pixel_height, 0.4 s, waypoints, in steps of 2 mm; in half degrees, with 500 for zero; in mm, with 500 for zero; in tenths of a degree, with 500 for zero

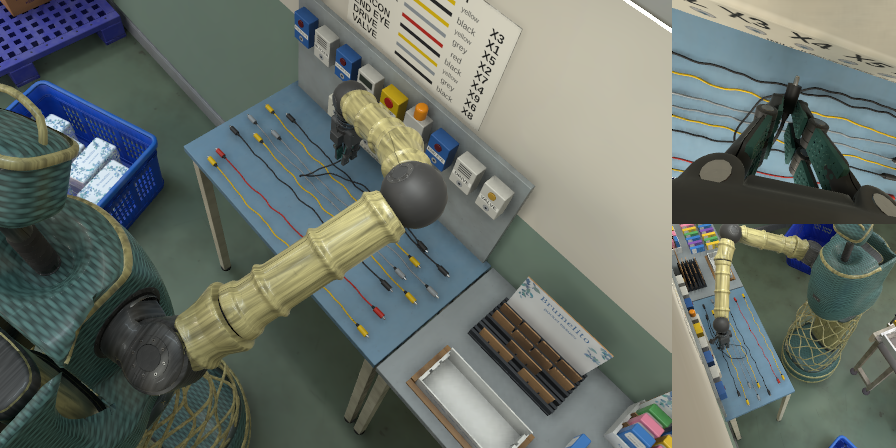R 105 1292 951, 3 100 2, 65 0 -76, 13. Base. Camera 2272, 5 87 49, 100 -6 0

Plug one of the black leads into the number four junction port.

R349149490500499500487 B500500500
